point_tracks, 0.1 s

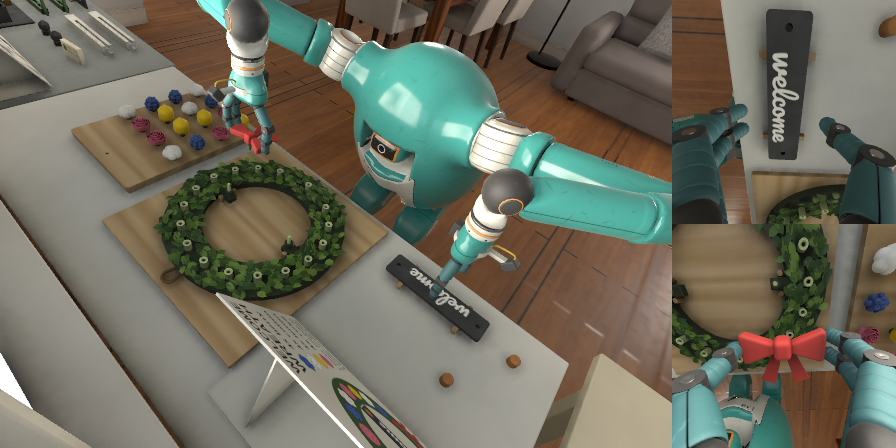R -189 -194 799, -16 66 74, -73 -59 36, 87, tips 0 -54 145, 12 50 146, -12 50 147. L 223 105 729, -15 65 74, -67 48 -56, 80, tips 0 49 146, 12 -48 147, -12 -48 147. Base. Camera 1413, 16 -66 -74
0: (247.2, 81.7, 0.710)
1: (264.1, 146.2, 0.779)
2: (232.5, 121.6, 0.818)
3: (0.000, -0.054, 0.145)
4: (0.012, 0.050, 0.146)
5: (-0.012, 0.050, 0.147)
10: (473.3, 238.3, 0.641)
11: (434.1, 290.7, 0.701)
12: (459.2, 262.4, 0.758)
13: (0.000, 0.049, 0.146)
14: (0.012, -0.048, 0.147)
15: (-0.012, -0.048, 0.147)
base: (0.000, 0.000, 0.000)

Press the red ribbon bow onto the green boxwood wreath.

0: (273.3, 87.4, 0.713)
1: (285.9, 149.4, 0.784)
2: (257.7, 128.2, 0.818)
3: (0.000, -0.019, 0.141)
4: (0.012, 0.020, 0.143)
5: (-0.012, 0.022, 0.144)
10: (473.5, 238.2, 0.640)
11: (434.1, 290.6, 0.701)
12: (459.3, 262.3, 0.757)
